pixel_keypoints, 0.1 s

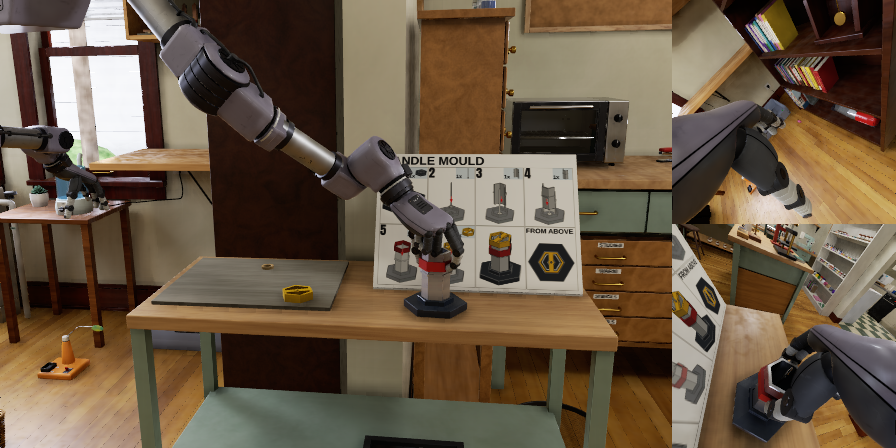R 190 68 1166, 16 91 38, 77 13 -63, 52, tips 15 10 124, 23 78 126, 5 77 125, -12 43 56, -28 40 51. L -671 -37 1669, 2 97 24, -48 22 -85, 96, tips 15 12 123, 26 -105 124, 5 -106 125, -16 -106 122, -40 -102 103. Base. Camera 443, -2 -97 -24

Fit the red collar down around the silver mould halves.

R593470502586555498612562506t501512499i499494499m500493499r500500500l500500500 B500500500
